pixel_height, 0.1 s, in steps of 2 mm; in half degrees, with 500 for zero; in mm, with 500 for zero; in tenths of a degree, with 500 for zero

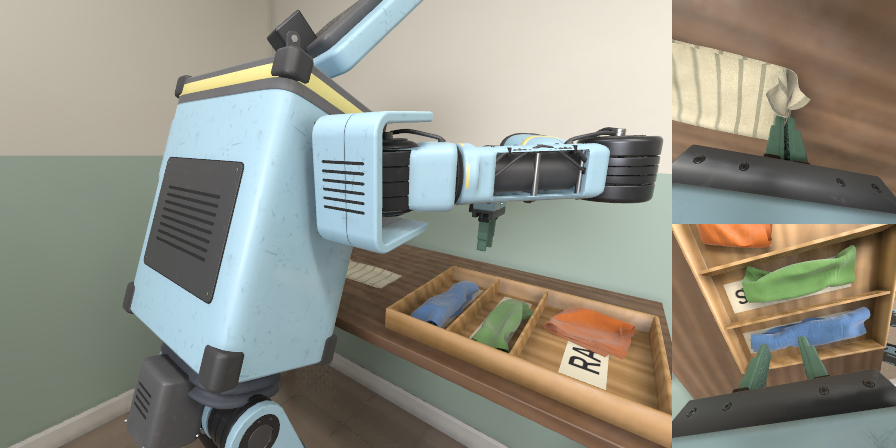R 382 225 794, -1 100 0, -65 -1 -76, 40. L 19 345 1094, 2 100 -2, -78 3 63, 3. Base. Camera 1246, 0 22 97, 100 -2 0

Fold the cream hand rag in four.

R484243510 L344246459501500500498 B500500500
